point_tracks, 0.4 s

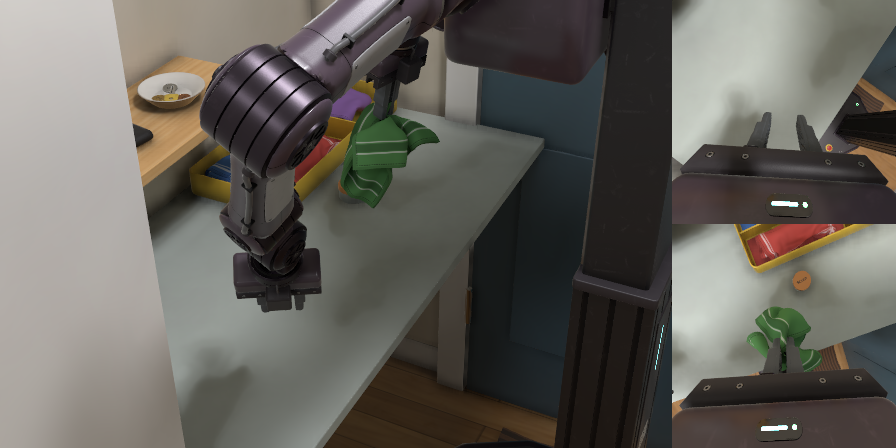R 76 -184 1611, -11 73 68, 70 -42 57, 6. L -75 107 1398, 1 45 89, 100 -6 2, 36. Base. Camera 995, -3 -83 -55
0: (394.3, 44.0, 1.529)
1: (377.2, 110.7, 1.603)
2: (388.2, 104.9, 1.618)
10: (275.6, 264.9, 1.291)
11: (301.2, 299.3, 1.399)
12: (260.9, 301.9, 1.397)
base: (0.000, 0.000, 0.000)

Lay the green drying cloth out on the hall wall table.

0: (357.6, 62.0, 1.491)
1: (341.5, 131.4, 1.560)
2: (351.2, 124.6, 1.577)
10: (278.3, 278.4, 1.285)
11: (304.2, 306.4, 1.396)
12: (263.9, 308.6, 1.396)
